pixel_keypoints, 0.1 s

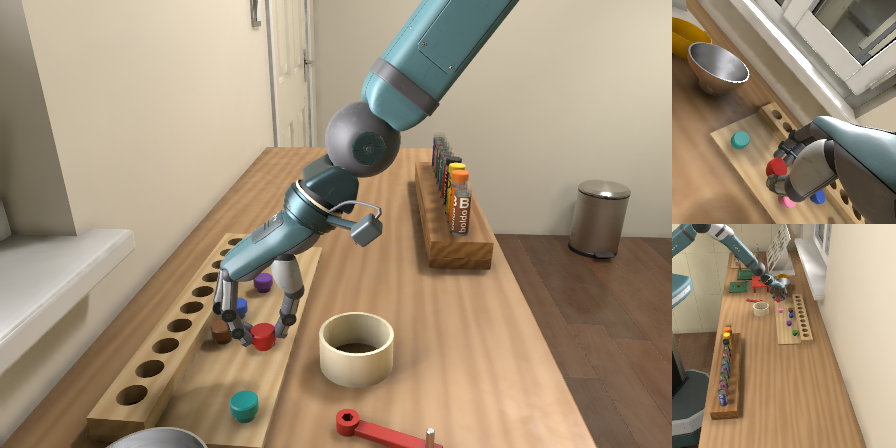R -81 117 562, 1 92 39, -99 5 -9, 22, tips 15 29 124, 24 65 125, 6 65 125. Base. Camera 394, -1 -92 -39

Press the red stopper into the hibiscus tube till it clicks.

R436457542454601536431602541t501514496i499492498m499494498 B500500500
